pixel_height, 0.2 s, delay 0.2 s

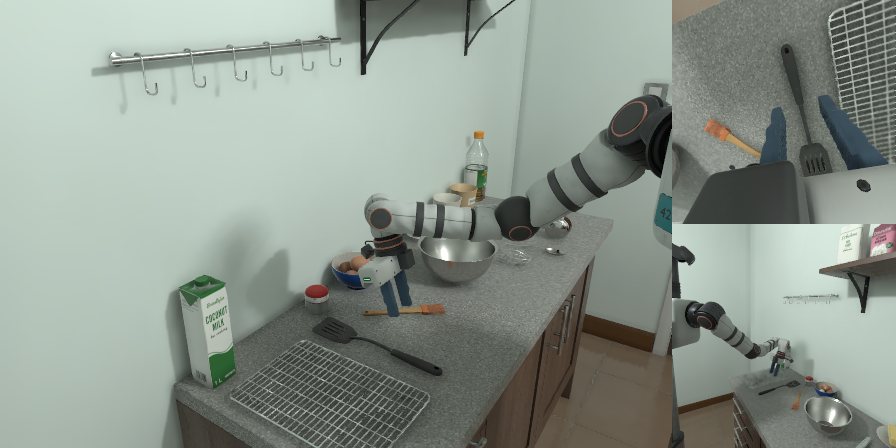R 133 586 989, 24 95 -19, -60 0 -80, 42. Camera 721, -1 38 93, 100 3 0

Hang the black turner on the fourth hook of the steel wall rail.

R403310112500500500501
